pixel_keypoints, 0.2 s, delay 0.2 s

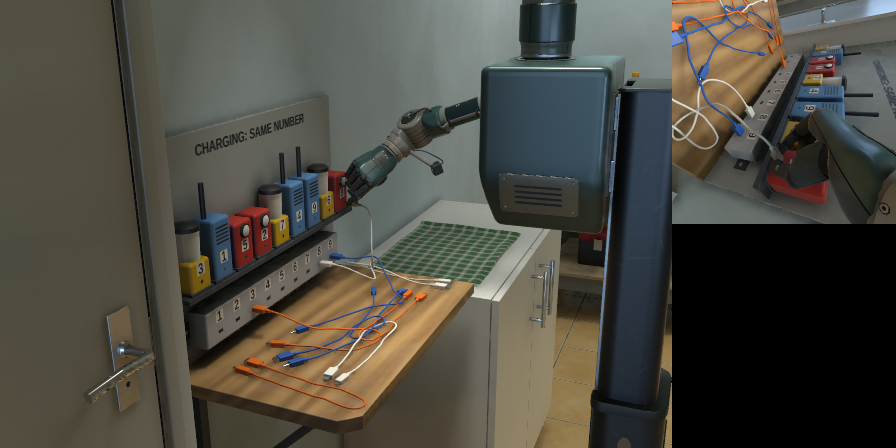R 40 -55 1690, -56 65 51, -45 28 -85, 2, tips 15 35 124, 16 59 125, 6 45 64, -10 42 57, -21 42 52. Base. Camera 625, -3 -96 -29

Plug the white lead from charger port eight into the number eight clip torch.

R546411500517462498515464502t500505499i501493498m500500500r500500500l500500499 B500500500
